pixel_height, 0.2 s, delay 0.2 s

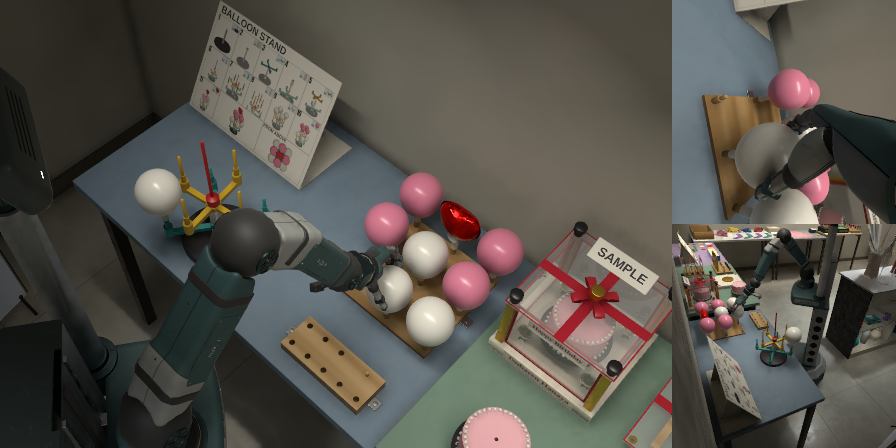R 118 1446 874, 41 91 -11, 27 0 96, 87, tips 15 -3 125, 21 99 126, 4 98 125. Base. Camera 1597, 1 82 58, 100 -1 0

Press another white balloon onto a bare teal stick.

R388275182500500500484t500511501i500493501m500496500 B500500500
